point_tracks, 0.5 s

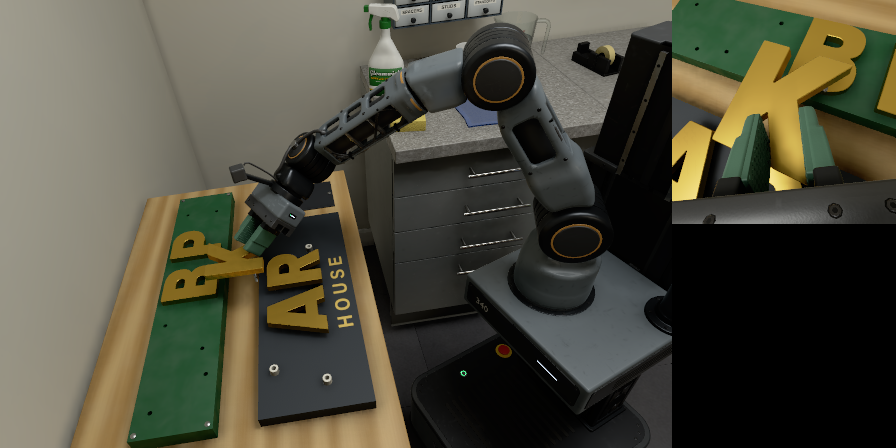R -156 33 837, -59 80 5, -60 -49 64, 26. Base. Camera 1523, -9 -75 -65
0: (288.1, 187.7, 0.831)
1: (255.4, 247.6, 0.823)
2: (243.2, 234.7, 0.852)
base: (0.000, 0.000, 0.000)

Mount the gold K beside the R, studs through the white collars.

0: (322.5, 161.7, 0.889)
1: (288.8, 214.3, 0.889)
2: (283.2, 209.4, 0.902)
